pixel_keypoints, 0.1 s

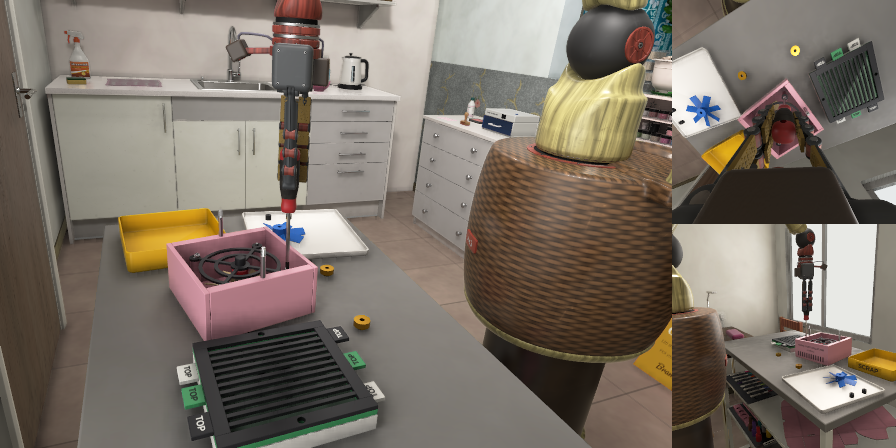R -67 -78 708, -7 93 37, -3 37 -93, 29. Camera 434, 7 -92 -37

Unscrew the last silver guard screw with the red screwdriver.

R458298500455415495455427507
